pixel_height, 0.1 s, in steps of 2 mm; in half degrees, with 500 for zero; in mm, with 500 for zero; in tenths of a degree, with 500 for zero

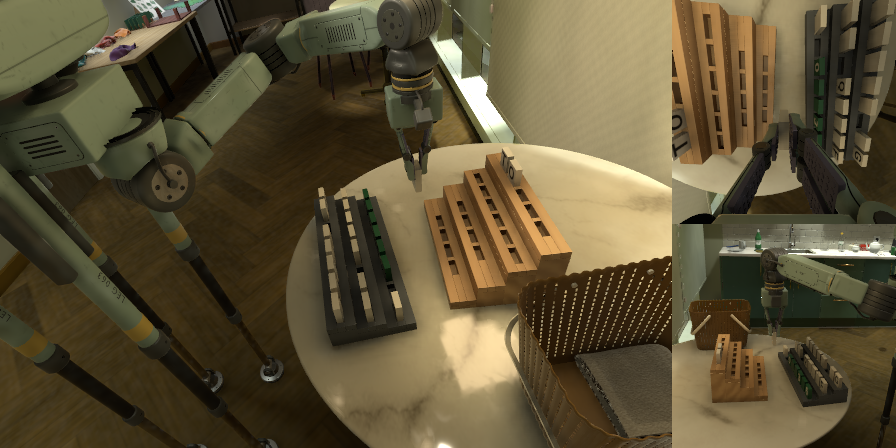R 74 388 573, -1 100 -1, -100 -1 -4, 11. Base. Camera 1346, -13 65 75, 98 19 0

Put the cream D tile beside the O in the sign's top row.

R446157485501502499489 B500500500
